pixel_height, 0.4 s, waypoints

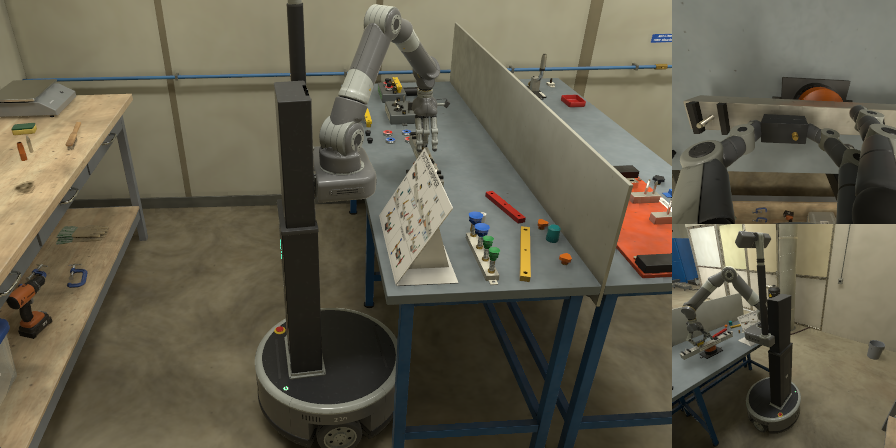R 338 926 2215, 1 100 -2, 6 -2 -100, 53, tips 0 -39 175, 30 94 176, 0 37 178, -30 94 176. Base. Camera 1078, -1 51 86, 100 1 0

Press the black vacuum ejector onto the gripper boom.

R422139146500500500485t500520495i500500500m500468490r500500500 B500500500
